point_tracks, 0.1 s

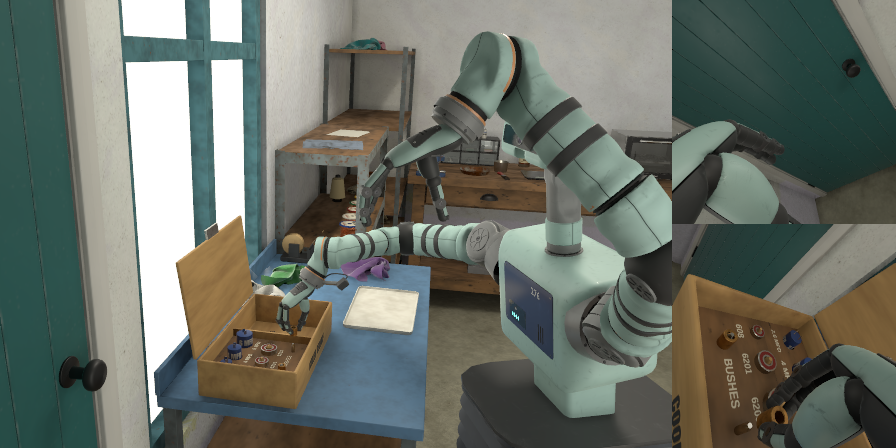R -102 253 1414, -3 96 29, -88 11 -46, 11, tips 12 26 104, 18 49 105, 3 50 105. L 85 -12 720, -3 96 28, 98 -3 19, 81, tips 13 10 103, 18 -89 104, 3 -90 105. Base. Camera 758, 3 -96 -28
0: (293.2, 281.5, 1.379)
1: (298.5, 326.3, 1.421)
2: (287.0, 328.8, 1.407)
3: (0.012, 0.026, 0.104)
4: (0.018, 0.049, 0.105)
5: (0.003, 0.050, 0.105)
10: (410.2, 115.0, 0.685)
11: (442.5, 212.7, 0.729)
12: (364.0, 214.6, 0.710)
13: (0.013, 0.010, 0.103)
14: (0.018, -0.089, 0.104)
15: (0.003, -0.090, 0.105)
base: (0.000, 0.000, 0.000)

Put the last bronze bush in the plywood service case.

0: (293.0, 286.2, 1.382)
1: (296.3, 331.5, 1.420)
2: (288.7, 333.1, 1.411)
3: (0.013, 0.037, 0.100)
4: (0.017, 0.041, 0.102)
5: (0.004, 0.046, 0.103)
10: (410.7, 114.7, 0.686)
11: (443.0, 212.3, 0.730)
12: (364.4, 214.2, 0.711)
